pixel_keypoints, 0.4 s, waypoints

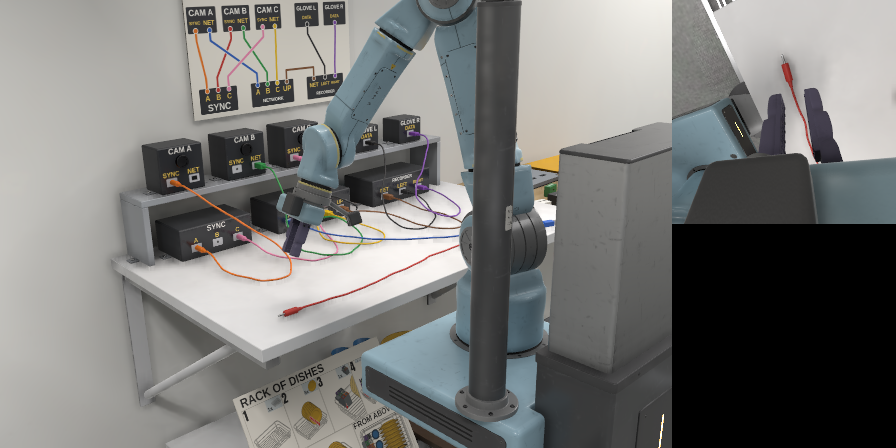R -75 45 1245, -32 95 7, -52 -23 82, 18. Base. Camera 1401, -4 -95 -30

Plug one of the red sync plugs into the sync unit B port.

R478529520465628517453619515 B500500500
